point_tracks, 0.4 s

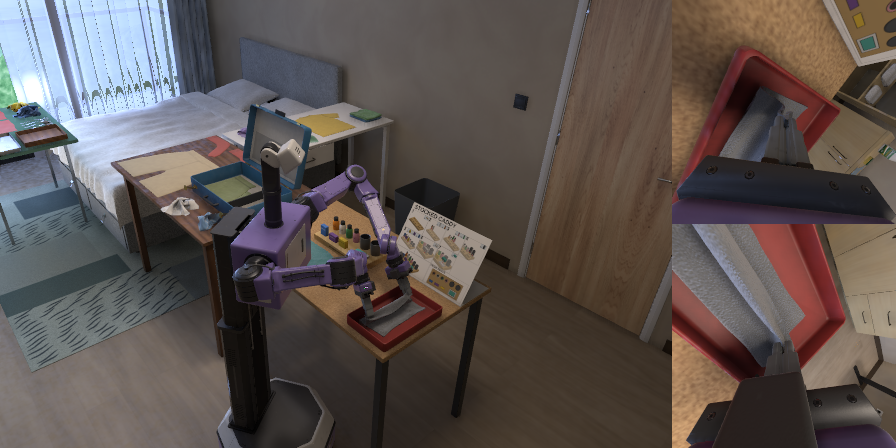R 129 342 2015, 26 96 7, 25 0 -97, 4. L 289 274 2124, 38 91 16, 79 -23 -57, 5. Base. Camera 2207, 1 -86 -51
0: (360.4, 281.9, 2.007)
1: (367.5, 311.2, 2.027)
2: (369.4, 312.2, 2.004)
10: (395.5, 264.0, 2.105)
11: (408.9, 290.0, 2.117)
12: (403.6, 291.0, 2.131)
base: (0.000, 0.000, 0.000)

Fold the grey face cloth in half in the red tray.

0: (358.4, 278.4, 2.010)
1: (364.0, 307.4, 2.035)
2: (365.8, 308.5, 2.015)
10: (393.6, 260.4, 2.108)
11: (404.8, 286.7, 2.129)
12: (400.5, 287.1, 2.141)
